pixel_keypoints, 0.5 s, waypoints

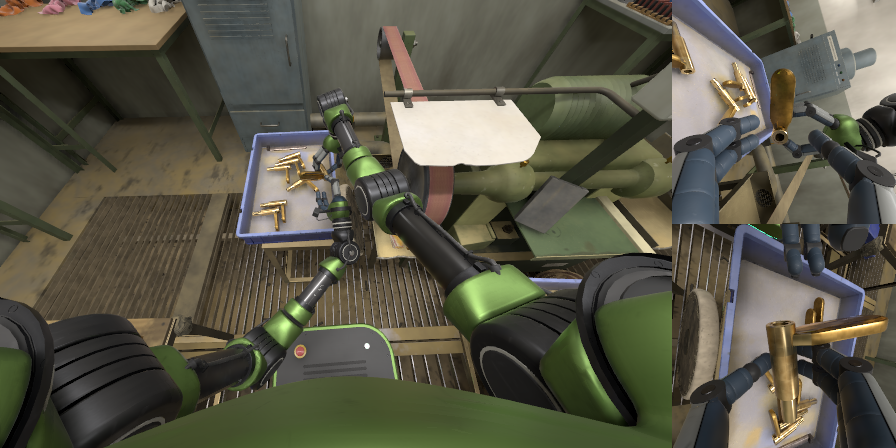R -47 -196 834, -42 69 59, -82 -1 -57, 20, tips 0 -19 145, 12 18 147, -12 18 147. L -38 -125 760, -39 -72 57, 33 -69 -64, 51, tips 0 35 145, 12 -34 147, -12 -34 147. Base. Head -4 58. Camera 1283, 0 -53 -85

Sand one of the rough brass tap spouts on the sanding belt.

R497389506484427505479426516t500514495i500487495m500489496 L496491501486440501481468511t500500500i500500500m500500500 B500500500 E500500
